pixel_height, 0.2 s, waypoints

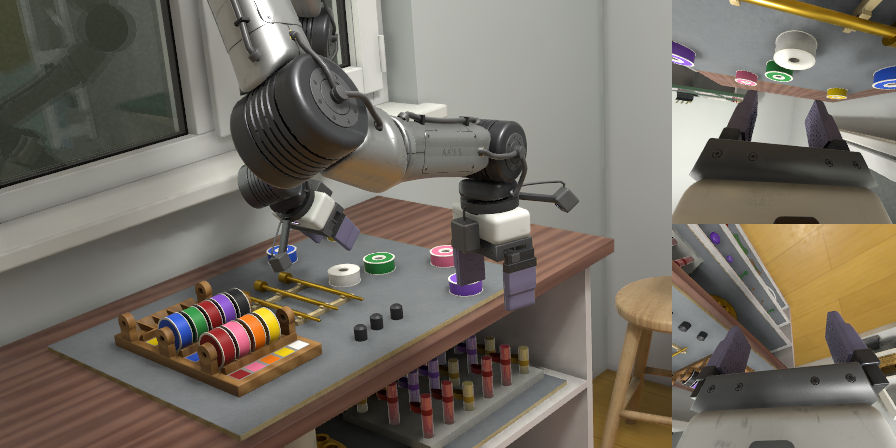R 150 481 1165, 0 100 0, 44 -1 -90, 94. L -54 527 1554, 49 71 50, -71 0 70, 60. Camera 628, -3 31 95, 100 10 0

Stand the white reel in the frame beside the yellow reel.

R493284147 L336238087507500493500
